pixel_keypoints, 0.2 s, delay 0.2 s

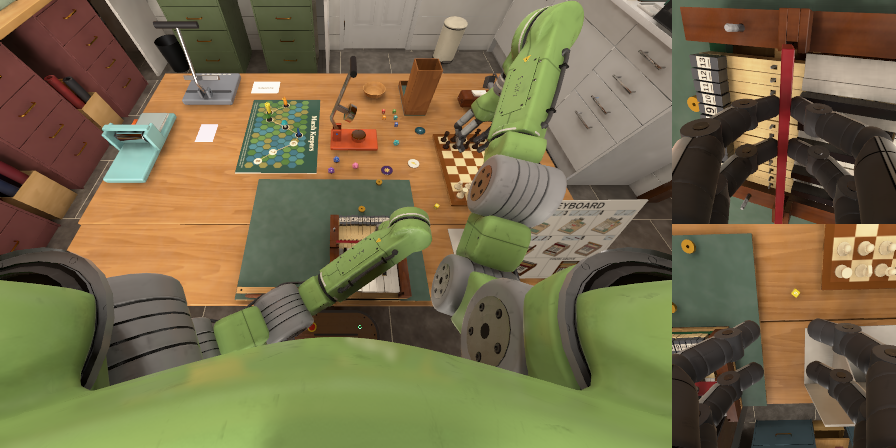R 375 -226 627, 0 45 89, 100 0 0, 34, tips 18 -25 147, 18 25 147, -18 25 147, -18 -25 147. L 147 56 701, -1 17 98, 2 98 -17, 2, tips 18 9 146, 18 -9 147, -18 -10 146, -18 8 146. Base. Head 0 63. Camera 1561, 0 -45 -89

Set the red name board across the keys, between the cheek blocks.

R660319500624378500640378500i500500500m500500500r500500500 L556520503547529504547523501t500483491i500523489m500524487r500477488 B500500500 E500499
